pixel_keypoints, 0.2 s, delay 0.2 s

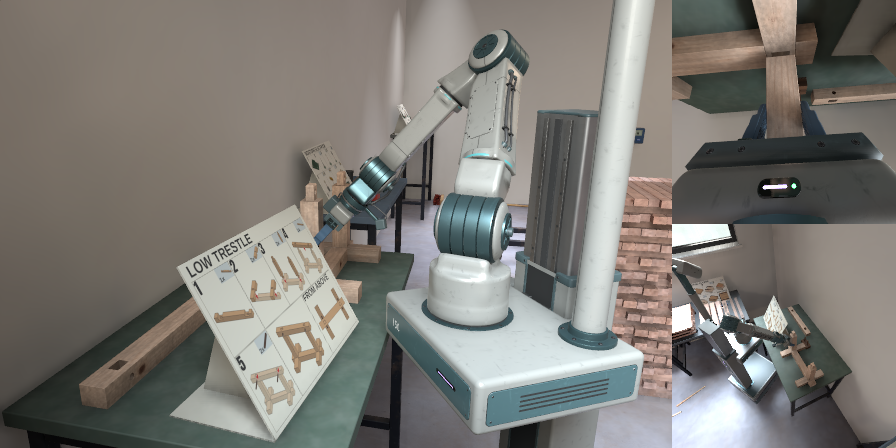R -45 39 1273, -64 69 35, -24 26 -94, 45. Base. Camera 526, 0 -96 -27

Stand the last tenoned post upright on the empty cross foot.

R512478502484523498478532506 B500500500
